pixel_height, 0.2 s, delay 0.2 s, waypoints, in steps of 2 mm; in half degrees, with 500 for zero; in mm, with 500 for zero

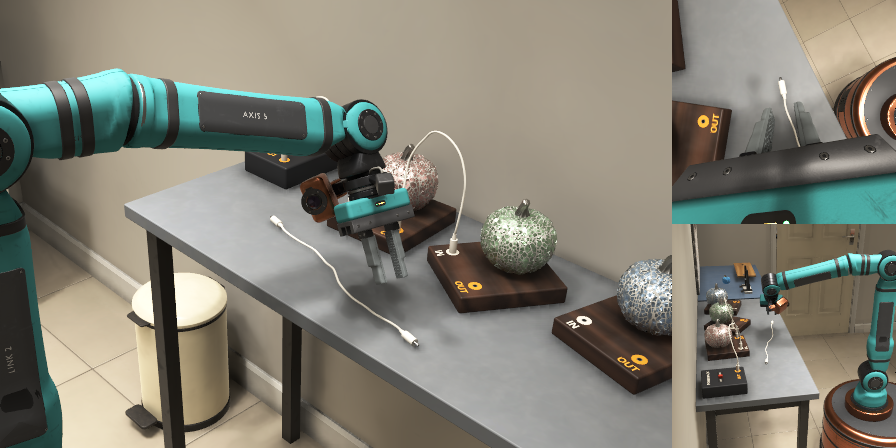R 106 682 1095, 29 84 -46, -85 0 -53, 28. Camera 1624, 2 48 88, 100 -3 0

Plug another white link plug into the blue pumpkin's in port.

R397295457500501500500
